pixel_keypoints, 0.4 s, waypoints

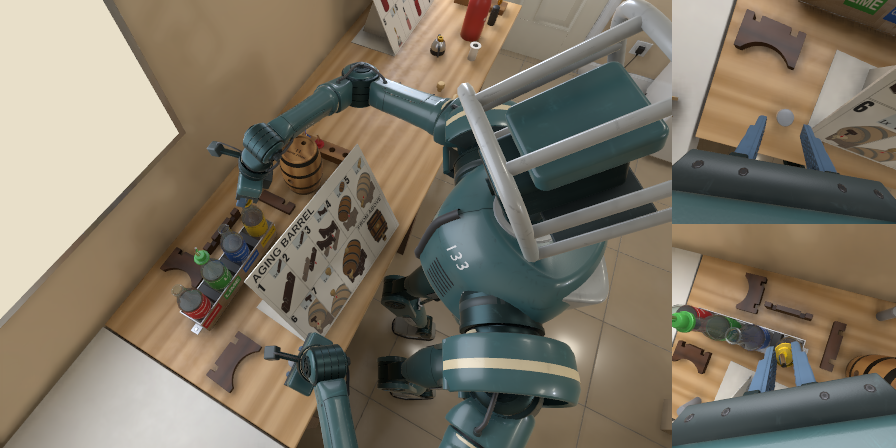R -223 -64 889, -40 44 80, -1 -88 48, 22. L -85 308 829, -32 32 89, 42 -80 44, 48. Base. Camera 1766, -3 -48 -88

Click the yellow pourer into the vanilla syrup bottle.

R416414492404462498406451487 L476706499468684499454727499 B500500500
